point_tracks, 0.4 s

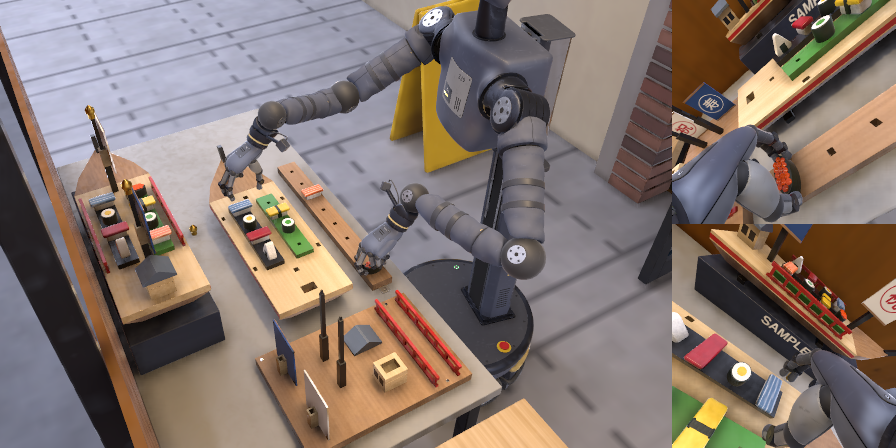R -246 -91 1703, 1 74 67, -87 34 -36, 67, tips 15 6 124, 24 87 125, 6 88 125, -10 41 66, -21 39 60. L 97 106 1650, 2 74 67, 87 -34 35, 43, tips 15 -16 124, 24 -73 125, 6 -76 125, -9 -40 59, -21 -39 54. Base. Camera 1205, -1 -74 -67
0: (239.0, 153.0, 1.622)
1: (258.7, 184.3, 1.718)
2: (229.0, 194.5, 1.687)
3: (0.015, 0.006, 0.124)
4: (0.024, 0.087, 0.125)
5: (0.006, 0.088, 0.125)
6: (-0.010, 0.041, 0.066)
7: (-0.021, 0.039, 0.060)
10: (373.3, 230.1, 1.569)
11: (382.4, 259.4, 1.661)
12: (361.8, 268.1, 1.639)
13: (0.015, -0.016, 0.124)
14: (0.024, -0.073, 0.125)
15: (0.006, -0.076, 0.125)
16: (-0.009, -0.040, 0.059)
17: (-0.021, -0.039, 0.054)
base: (0.000, 0.000, 0.000)

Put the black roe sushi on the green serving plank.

0: (270.6, 144.7, 1.671)
1: (288.6, 175.3, 1.767)
2: (259.7, 185.4, 1.736)
4: (0.024, 0.088, 0.125)
5: (0.006, 0.089, 0.125)
6: (-0.010, 0.041, 0.065)
10: (372.7, 222.3, 1.554)
11: (379.5, 253.3, 1.643)
12: (363.6, 260.0, 1.626)
13: (0.016, -0.033, 0.122)
14: (0.023, -0.065, 0.124)
15: (0.006, -0.065, 0.122)
16: (-0.010, -0.040, 0.058)
17: (-0.021, -0.041, 0.051)
